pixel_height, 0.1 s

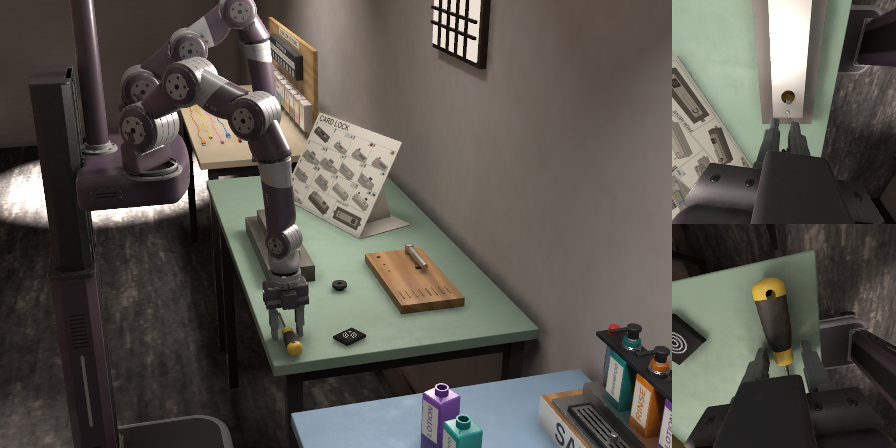R -113 922 1637, 1 100 0, -97 1 -25, 46. L -190 778 2226, -1 100 0, -100 -1 -8, 16. Base. Camera 938, 0 38 93, 100 0 0

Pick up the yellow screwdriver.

R286330015500500500460 L269183159 B500500500
